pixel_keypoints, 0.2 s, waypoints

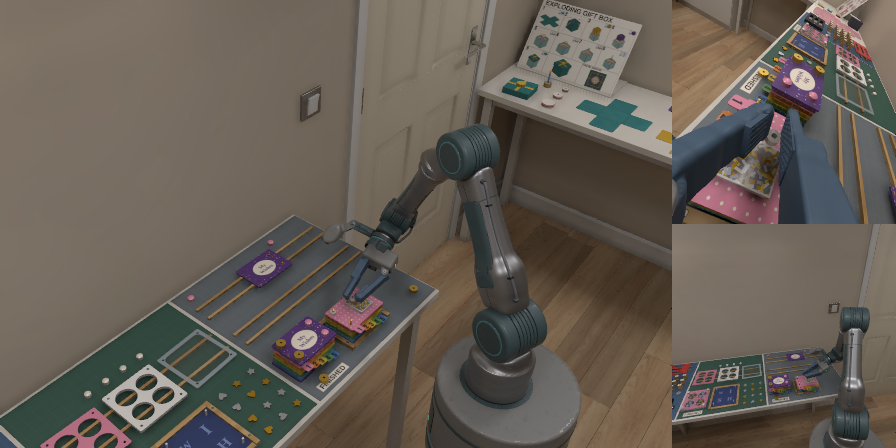R 35 177 1819, -51 79 -33, -86 -43 28, 13. Base. Camera 2148, 4 -79 -61

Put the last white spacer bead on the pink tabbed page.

R540552495524615494515610492 B500500500
